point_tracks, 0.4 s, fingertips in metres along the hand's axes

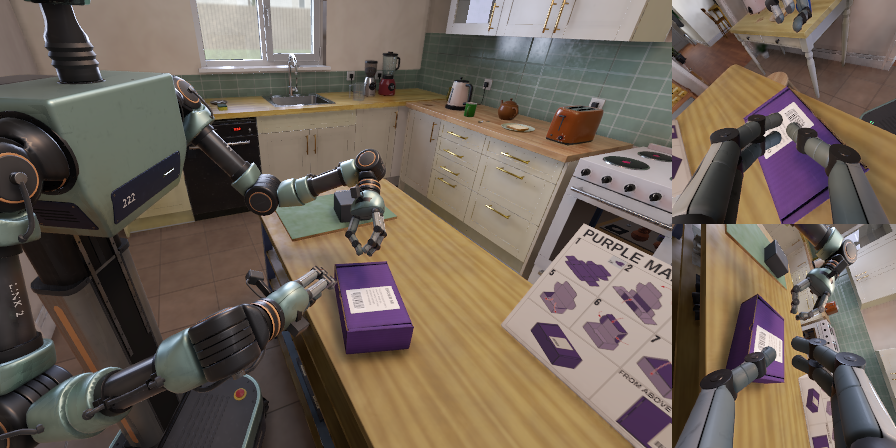R -31 122 609, 46 -11 88, 51 -78 -37, 16, tips 0 -17 146, 12 16 147, -12 16 146. L 67 59 772, -11 91 -40, -84 13 53, 4, tips 0 11 146, 12 -10 147, -12 -10 147. Base. Camera 1473, 3 -85 -52
0: (280.0, 309.4, 0.504)
1: (314.1, 294.1, 0.616)
2: (323.6, 280.7, 0.603)
3 thumb: (0.000, -0.017, 0.146)
4 index: (0.012, 0.016, 0.147)
5 middle: (-0.012, 0.016, 0.146)
10: (366.7, 203.0, 0.820)
11: (358.7, 247.9, 0.778)
12: (367.5, 247.1, 0.766)
13 thumb: (0.000, 0.011, 0.146)
14 index: (0.012, -0.010, 0.147)
15 middle: (-0.012, -0.010, 0.147)
base: (0.000, 0.000, 0.000)

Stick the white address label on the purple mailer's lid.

0: (279.8, 310.1, 0.503)
1: (314.0, 294.6, 0.615)
2: (323.5, 281.1, 0.602)
3 thumb: (0.000, -0.018, 0.145)
5 middle: (-0.012, 0.015, 0.146)
10: (362.6, 232.9, 0.800)
11: (353.7, 280.5, 0.759)
12: (362.7, 280.2, 0.746)
15 middle: (-0.012, -0.010, 0.146)
